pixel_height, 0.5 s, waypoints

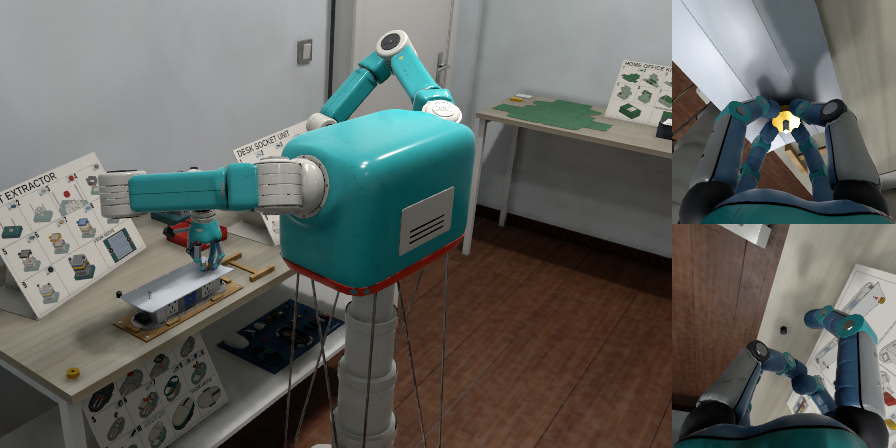R -13 766 1841, 0 100 0, -48 0 88, 0, tips 0 18 98, 33 0 123, 0 19 87, -33 0 123. L -288 833 1554, 2 100 0, -95 2 30, 19, tips 0 16 123, 14 0 122, 0 -16 123, -19 0 123. Base. Camera 912, 2 41 91, 100 -4 0

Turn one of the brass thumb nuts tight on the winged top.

R319199146t500504491i500500500m500500504r500500500 L206264080502630500485t500477485i472500480m500529480r530501480 B500500500
